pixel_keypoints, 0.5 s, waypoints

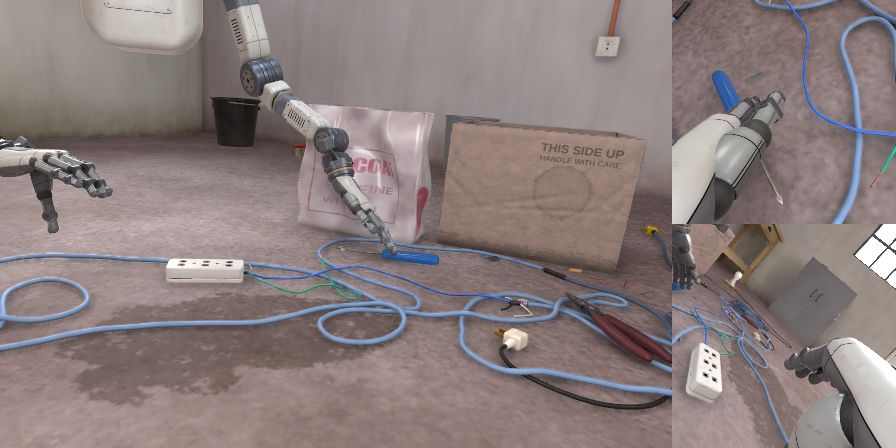R -420 -25 770, 52 85 8, 84 -50 -23, 96, tips 15 -12 123, 21 106 124, 4 106 125, -13 107 122, -28 104 102. L 14 37 993, -35 93 0, -92 -35 19, 30, tips 55 -104 74, 27 -143 97, 4 -154 101, -17 -145 95, -40 -123 85. Camera 329, 7 -96 -26

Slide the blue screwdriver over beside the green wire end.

R202381501218501501268449500 L512442489482516488501528490t500501500i500500500m497504503r502501503l500500500
